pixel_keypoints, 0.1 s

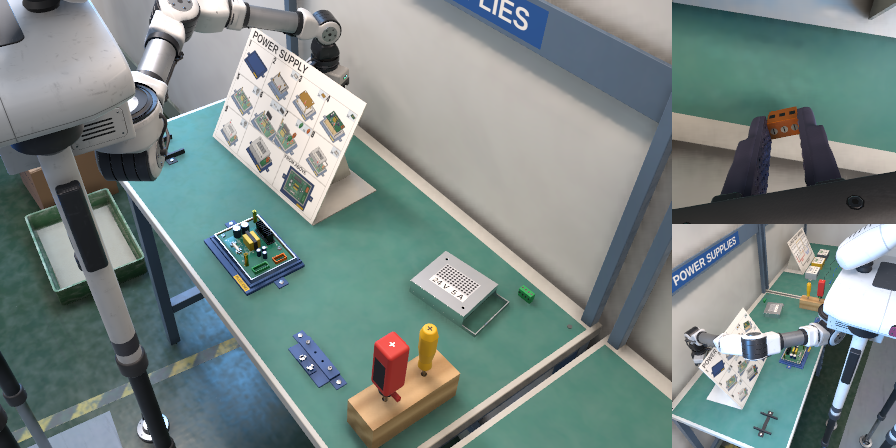R -26 -302 1793, 0 72 70, -87 -34 35, 22. Base. Camera 1094, 0 -72 -70

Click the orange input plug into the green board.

R487257494491319497484316491 B500500500
